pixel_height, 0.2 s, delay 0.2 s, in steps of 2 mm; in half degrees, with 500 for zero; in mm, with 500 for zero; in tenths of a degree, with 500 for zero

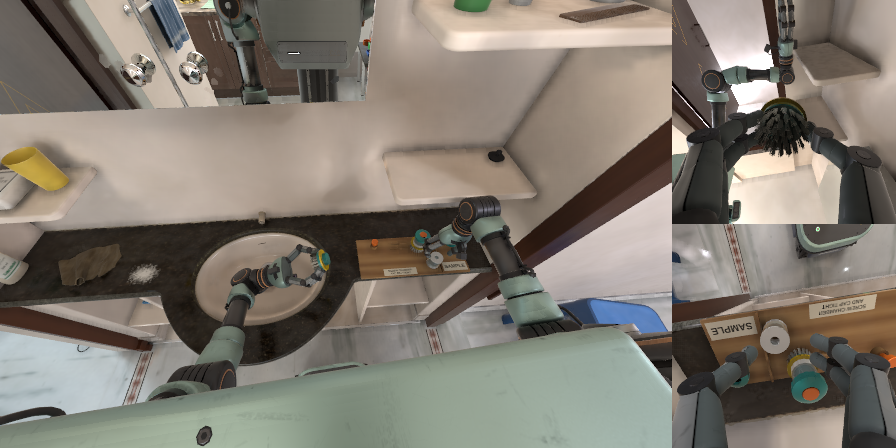R 346 695 376, -5 100 3, -100 -5 2, 58, tips 0 -38 146, 12 36 146, -12 37 146. L -54 593 293, 92 -37 13, -20 -16 97, 39, tips 0 28 145, 12 -28 146, -12 -28 146. Base. Camera 1604, 0 82 58, 100 0 0

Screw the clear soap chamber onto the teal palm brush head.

R442251452500500494501t500499500i500500500m500501500 L316260505500500500486t500476491i500520494m500520494 B500500500
